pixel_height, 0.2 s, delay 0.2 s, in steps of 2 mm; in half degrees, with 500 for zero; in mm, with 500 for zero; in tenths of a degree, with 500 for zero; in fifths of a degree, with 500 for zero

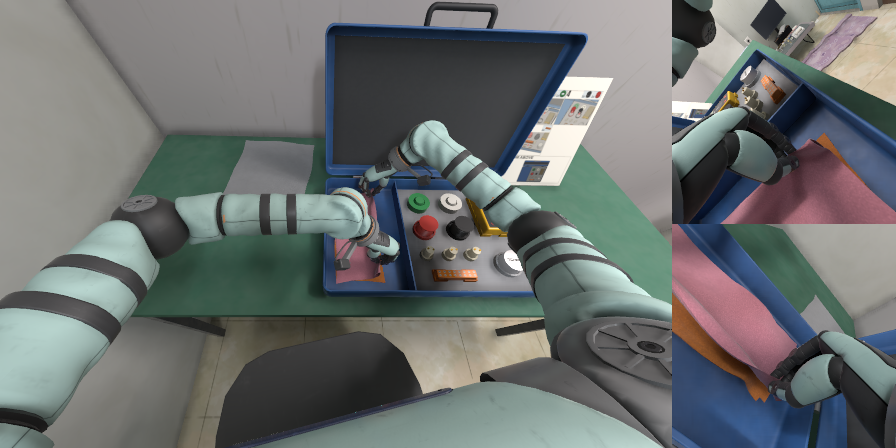R 119 501 424, 0 100 0, -100 0 1, 0, tips 13 34 103, 18 45 105, 4 47 103. L 119 501 214, 0 100 0, -100 0 1, 0, tips 13 -35 102, 17 -46 104, 4 -45 104. Base. Head -12 49. Camera 1324, 3 85 53, 100 -3 0

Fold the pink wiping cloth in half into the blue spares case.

R373194408500500500500t501513495i499490496m500498499 L380261408500499500500t501491496i500507498m500502499 B500500500
